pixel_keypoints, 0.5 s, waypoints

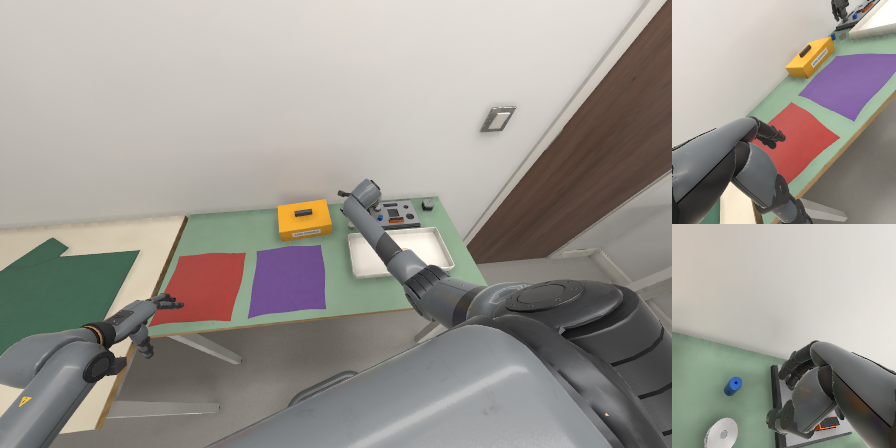R 123 -59 911, 0 62 79, 40 -72 56, 43, tips 17 17 123, 26 77 125, 6 77 124, -13 40 67. L -443 263 573, 0 64 77, -8 76 -64, 96, tips 17 13 122, 29 -106 123, 6 -107 125, -13 -41 67. Base. Camera 739, 0 -63 -78

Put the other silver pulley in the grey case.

R519458484512498486521484482t500500500i500500499m500500500r500500500 L294628500313690500339618500t500500500m500500500r500500500
